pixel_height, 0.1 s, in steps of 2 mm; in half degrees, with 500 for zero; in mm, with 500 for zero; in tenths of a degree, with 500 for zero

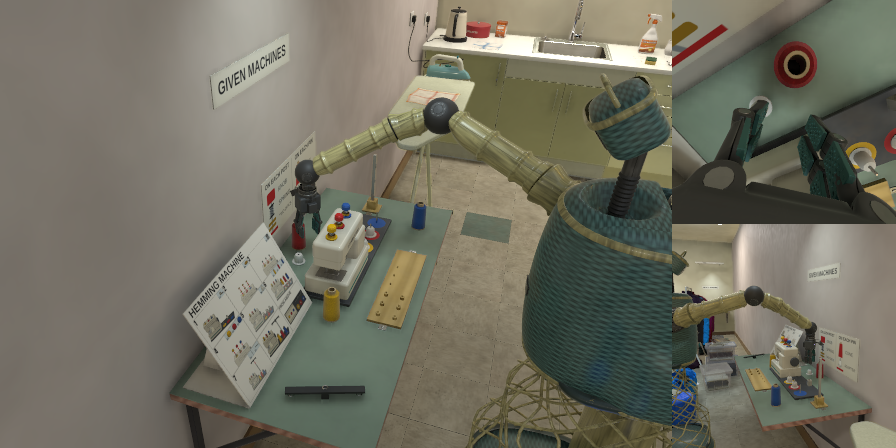R -84 1073 1655, 0 100 -1, 90 0 44, 51. Base. Camera 1933, 1 54 84, 100 -2 0

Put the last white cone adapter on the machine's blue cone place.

R301241411500515501500 B500500500
